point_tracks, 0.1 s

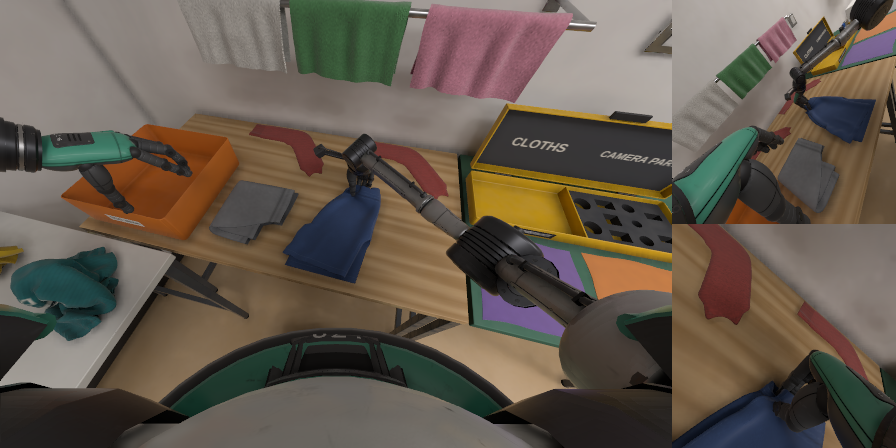R 57 -112 730, -4 68 74, 24 -71 66, 1, tips 14 33 124, 17 48 125, 3 49 125, -13 47 122, -28 49 109. L -332 -66 415, 13 44 89, -75 63 -20, 96, tips 15 12 123, 21 -105 124, 4 -106 125, -13 -107 122, -28 -104 102. Base. Head 0 54. Camera 574, 0 -54 -84
0: (356.6, 155.7, 0.642)
1: (351.9, 190.7, 0.723)
2: (353.2, 186.8, 0.737)
3: (0.014, 0.033, 0.124)
4: (0.017, 0.048, 0.125)
5: (0.003, 0.049, 0.125)
6: (-0.013, 0.047, 0.122)
7: (-0.028, 0.049, 0.109)
10: (82.5, 136.4, 0.308)
11: (126.4, 206.4, 0.403)
12: (183.6, 168.9, 0.426)
13: (0.015, 0.012, 0.123)
14: (0.021, -0.105, 0.124)
15: (0.004, -0.106, 0.125)
16: (-0.013, -0.107, 0.122)
17: (-0.028, -0.104, 0.102)
base: (0.000, 0.000, 0.000)
head: (0.001, 0.950)

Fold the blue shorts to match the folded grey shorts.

0: (356.7, 152.3, 0.627)
1: (351.9, 187.9, 0.711)
2: (353.1, 184.1, 0.724)
3: (0.017, 0.054, 0.116)
4: (0.019, 0.036, 0.120)
5: (0.004, 0.043, 0.122)
6: (-0.012, 0.047, 0.122)
7: (-0.028, 0.050, 0.109)
10: (82.4, 136.3, 0.308)
11: (126.3, 206.4, 0.403)
12: (183.5, 168.8, 0.426)
13: (0.015, 0.013, 0.123)
14: (0.021, -0.106, 0.124)
15: (0.004, -0.107, 0.125)
17: (-0.028, -0.105, 0.103)
